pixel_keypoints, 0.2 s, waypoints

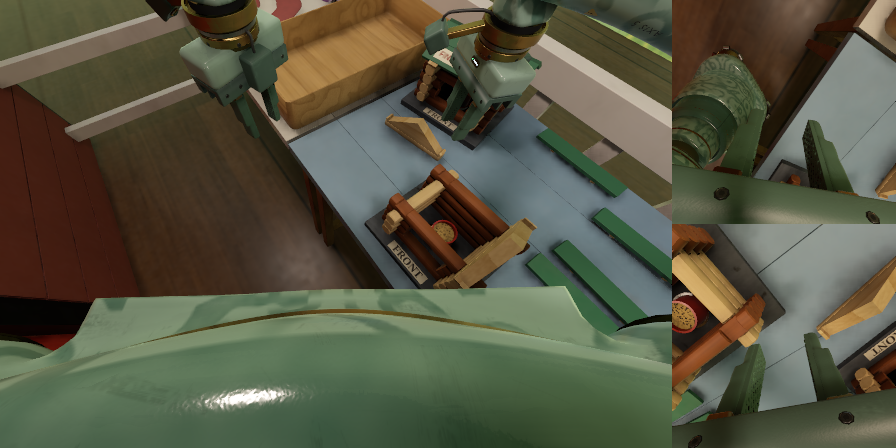R 207 -175 405, 0 40 92, -20 -90 39, 36. L -116 -163 366, 0 38 92, 63 -72 30, 36. Base. Camera 1325, 0 -39 -92

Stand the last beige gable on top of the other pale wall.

R652244595615363573612330569 L395215503438330501413361501 B500500501
